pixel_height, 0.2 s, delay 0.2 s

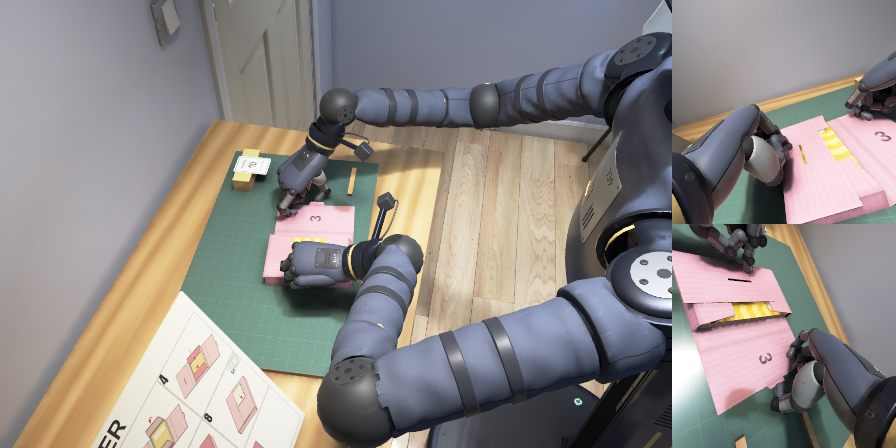R -71 862 842, 4 100 4, -82 5 -57, 27, tips 14 17 108, 17 74 107, 6 43 75, -10 40 66, -21 39 60. L -76 829 663, -35 86 36, 93 37 3, 0, tips 21 -44 80, 17 -46 124, 6 -44 75, -10 -40 66, -23 -38 60. Base. Camera 872, -1 73 68, 100 1 0

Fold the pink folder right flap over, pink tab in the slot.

R304216008496500505499t505503498i499502501m500500500r500500500l499500500 L299271034499500498500t500500500i500500499m500500500r500500500l500500500 B500500500
